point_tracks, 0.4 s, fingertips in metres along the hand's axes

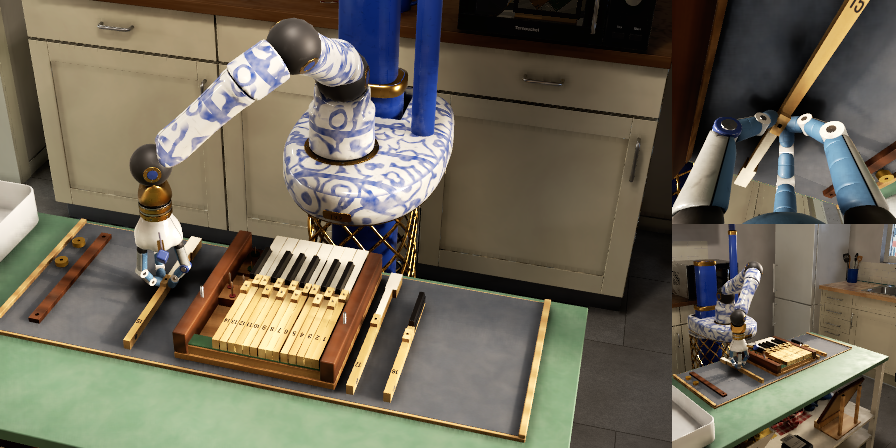R -327 105 1941, -1 83 56, -96 -16 23, 6, tips 0 -16 146, 5 7 143, -5 7 143. Base. Camera 1197, 1 -83 -55
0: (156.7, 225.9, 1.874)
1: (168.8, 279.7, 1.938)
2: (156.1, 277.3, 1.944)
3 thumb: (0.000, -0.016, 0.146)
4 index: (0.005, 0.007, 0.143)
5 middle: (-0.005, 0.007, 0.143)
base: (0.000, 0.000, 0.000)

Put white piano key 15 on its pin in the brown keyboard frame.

0: (156.2, 217.3, 1.864)
1: (169.8, 271.9, 1.927)
2: (154.3, 269.0, 1.934)
3 thumb: (0.000, 0.009, 0.132)
4 index: (-0.015, -0.009, 0.125)
5 middle: (0.015, -0.009, 0.125)
